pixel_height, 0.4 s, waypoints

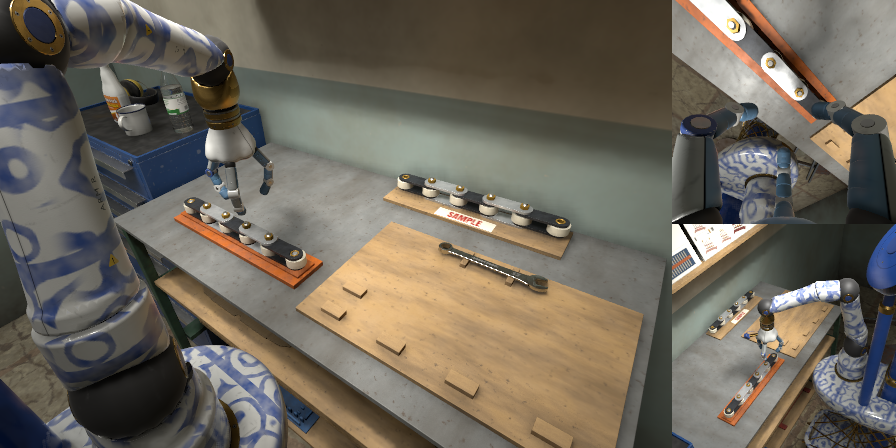R -208 373 637, 0 100 1, 91 0 -42, 69, tips 0 -41 145, 37 21 145, -37 21 145. Base. Camera 542, -4 58 82, 100 7 0

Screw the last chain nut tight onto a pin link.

R224187196499500500501t500499500i500499500m500500500 B500500500
